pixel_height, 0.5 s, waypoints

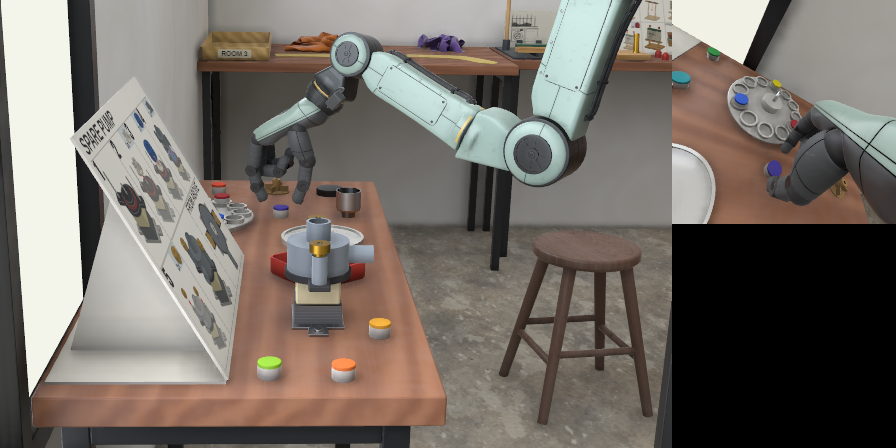R -85 424 1624, 1 100 0, -97 1 23, 25, tips 19 25 149, 20 87 150, 8 52 90, -14 48 80. Base. Camera 466, 1 28 96, 100 -2 0

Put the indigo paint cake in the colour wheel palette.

R280199030500500500490t500508500i500492500m499501500r501500501 B500500500
